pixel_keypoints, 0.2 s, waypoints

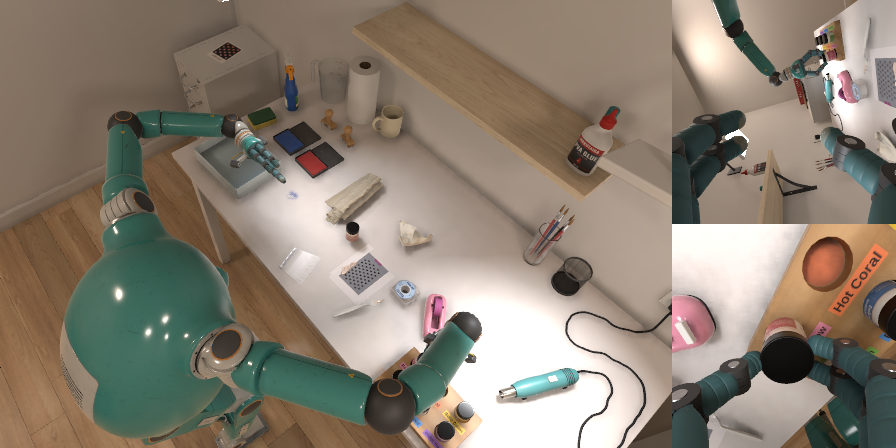R 234 351 1252, -21 52 83, -34 75 -56, 33, tips 0 -24 144, 12 26 146, -12 25 146. L -168 -146 1365, 64 65 -42, 23 36 90, 60, tips 0 39 146, 12 -38 146, -12 -38 147. Base. Camera 1305, 3 -57 -82

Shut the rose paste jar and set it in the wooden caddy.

R595675513586691507582710514t500530487i500474491m500475491 L417386500445430497436413503t500500500i500500499m500500500 B500500500
